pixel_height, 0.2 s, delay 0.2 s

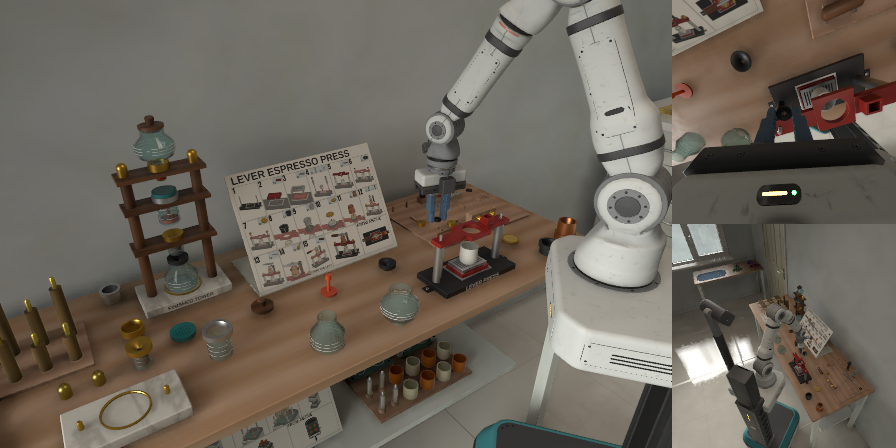R 232 551 1057, 0 100 1, 96 0 29, 22. Base. Camera 717, -1 47 88, 100 2 0

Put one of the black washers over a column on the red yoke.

R438220168499500500494 B500500500
